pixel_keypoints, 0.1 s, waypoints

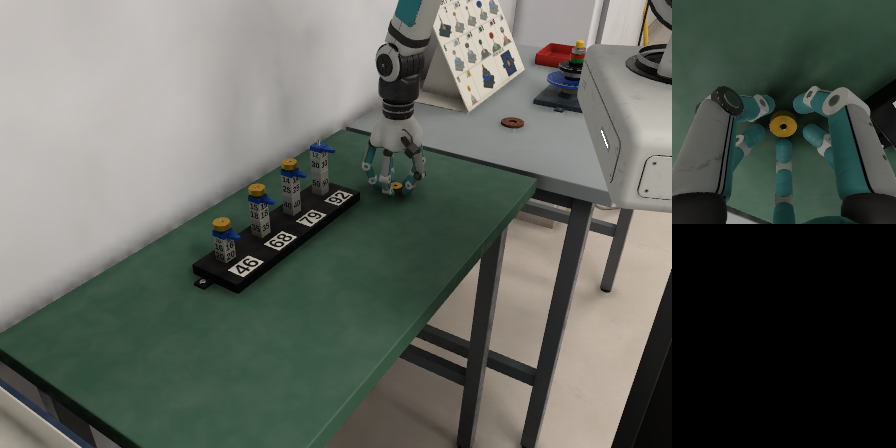R 120 -80 1229, 2 85 52, -73 -35 59, 42, tips 0 -28 147, 27 -9 147, 17 23 146, -17 24 146, -28 -9 146. Base. Camera 599, -2 -85 -53

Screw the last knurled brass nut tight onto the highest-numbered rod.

R560358500569446502547433499t500504500i496501500m498498500r502497500l503500500 B500500500
